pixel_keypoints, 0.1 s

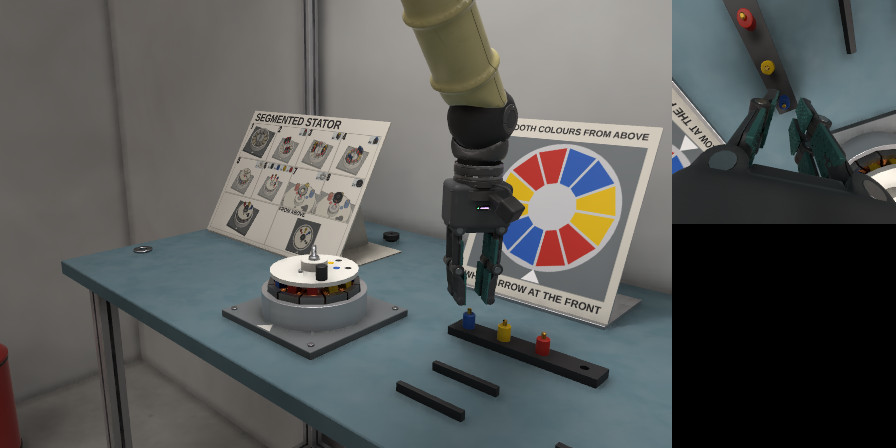R 187 86 824, 0 97 26, -100 2 -8, 26. Base. Camera 368, 0 -97 -26

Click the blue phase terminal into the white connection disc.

R638468502649592502617594502 B500500500
